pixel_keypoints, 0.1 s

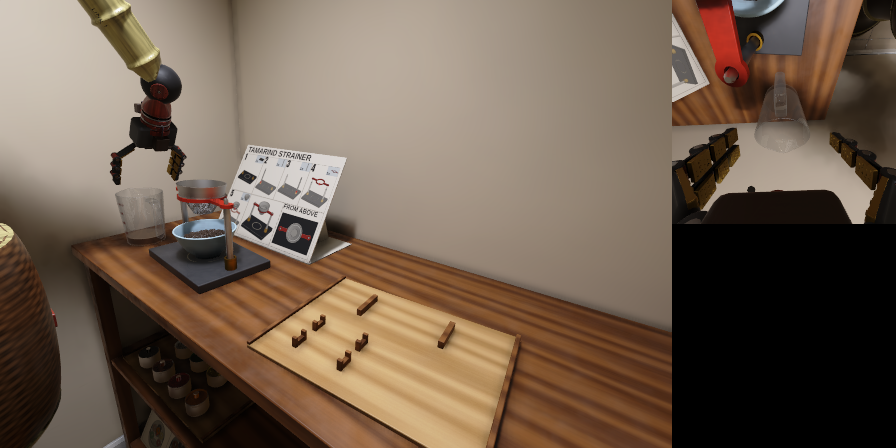R -513 -121 908, -45 69 57, -61 23 -76, 132. Base. Camera 384, 3 -95 -32

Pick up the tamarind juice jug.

R317385506338433505280445507 B500500500
